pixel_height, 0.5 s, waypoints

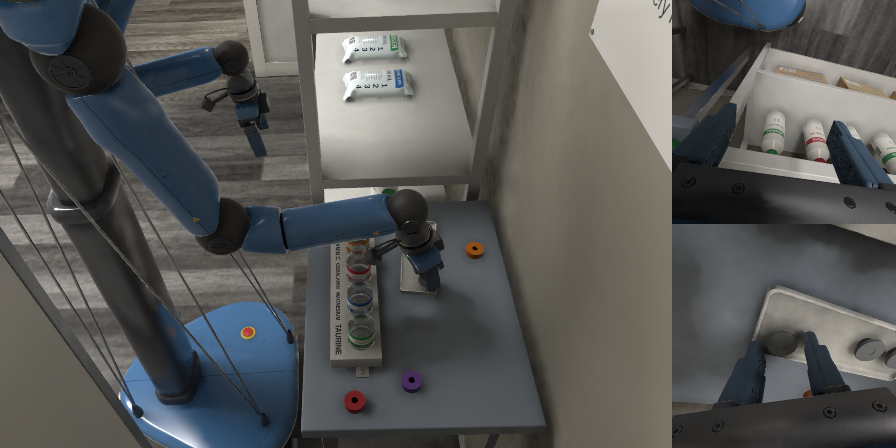R 145 935 724, 23 97 10, -41 0 91, 41. L -220 869 1108, 15 99 1, -4 0 100, 94. Base. Camera 962, -3 73 68, 100 4 0

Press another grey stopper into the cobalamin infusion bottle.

R426274030500500500460 L260137093 B499500500
